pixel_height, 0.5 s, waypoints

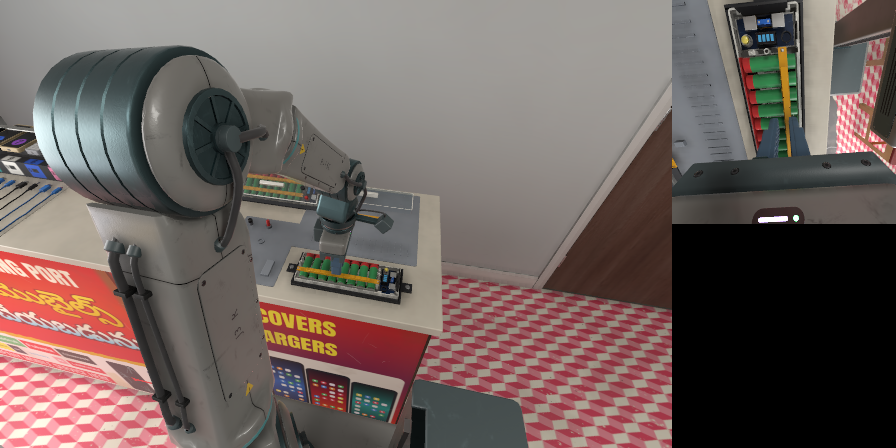R 4 532 451, 0 100 0, -21 0 -98, 13. Base. Head -77 42. Camera 583, 0 68 74, 100 0 0

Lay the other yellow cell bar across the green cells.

R352204057500501501512 B500500500
